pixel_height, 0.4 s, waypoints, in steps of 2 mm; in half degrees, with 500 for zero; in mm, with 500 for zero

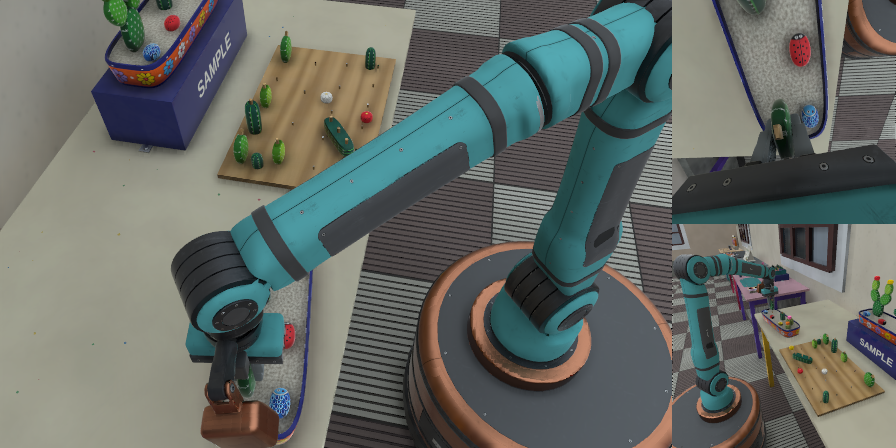R -121 709 315, 0 100 1, 100 0 -2, 20. Camera 1583, 0 78 62, 100 0 0

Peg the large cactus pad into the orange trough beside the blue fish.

R247372433500500500480
